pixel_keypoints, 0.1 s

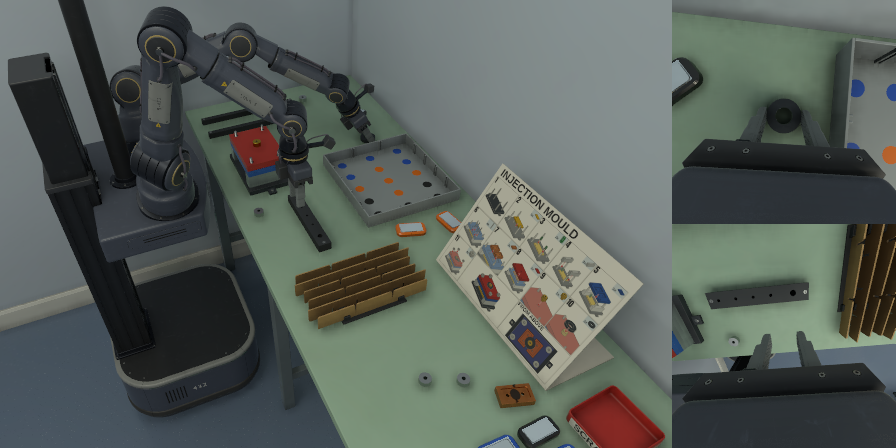R -97 -68 1417, 1 74 67, 41 61 -68, 36. L 102 -294 1873, 44 52 74, 42 60 -68, 49. Base. Camera 1058, 0 -74 -67

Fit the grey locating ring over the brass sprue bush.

R458400500 L515328497533370499526357495 B500500500
